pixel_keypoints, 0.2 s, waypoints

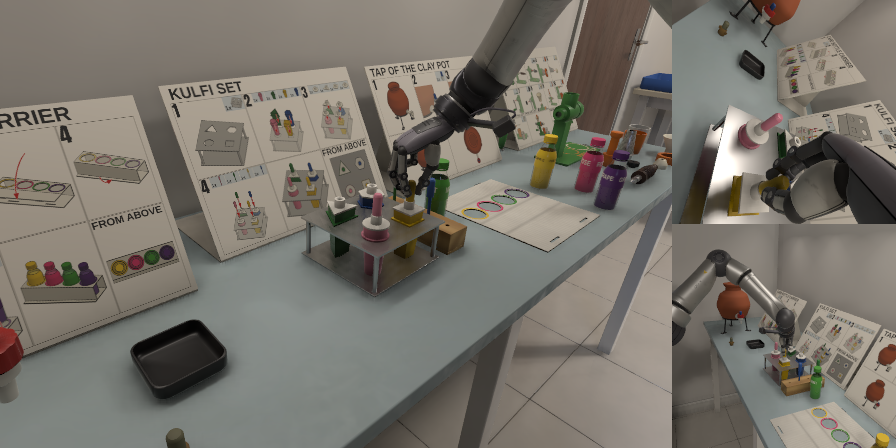R 119 -57 698, -6 88 47, -99 1 -13, 6, tips 13 27 104, 20 44 105, 5 47 105, -9 36 47. Base. Camera 399, 2 -89 -46

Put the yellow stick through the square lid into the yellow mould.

R584333499580445499566445500t501500500i500501500m500499500r500500501 B500500500
